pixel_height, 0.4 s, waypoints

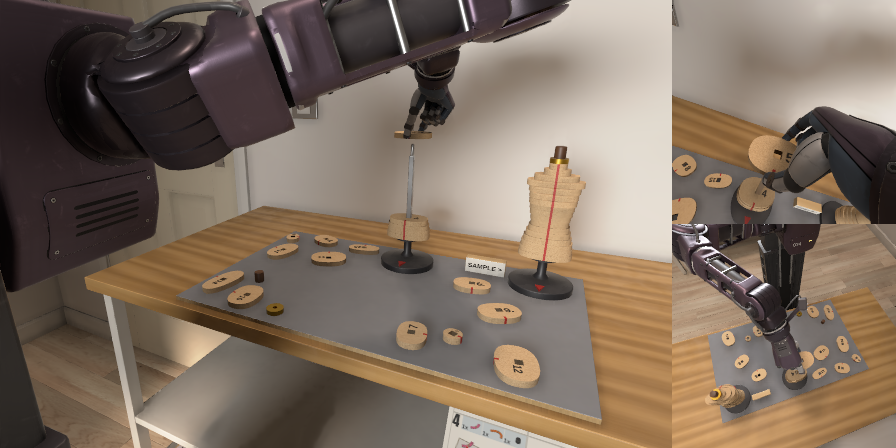R 151 76 808, -30 93 22, 59 0 81, 30, tips 12 11 104, 12 69 105, 5 38 53, -8 35 47, -18 35 43. Base. Camera 360, 0 31 95, 100 1 0

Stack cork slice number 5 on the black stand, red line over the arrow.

R411182183500497500485t500515498i501485498m500500500r500499501l500499501 B500500500
